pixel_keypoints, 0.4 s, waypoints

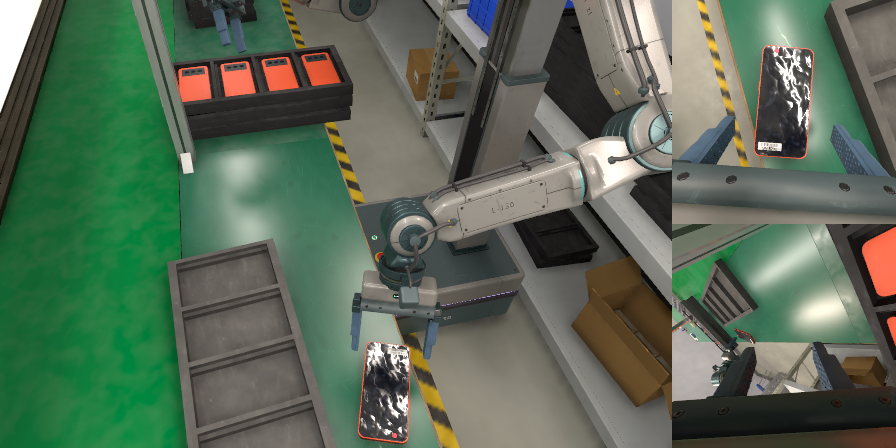R -230 -406 1101, 23 97 5, 29 -12 95, 60. L 89 195 785, -7 91 40, -99 -10 7, 104. Camera 1553, 1 -67 -74

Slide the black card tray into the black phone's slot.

R385152500 L566548473518642476596656475
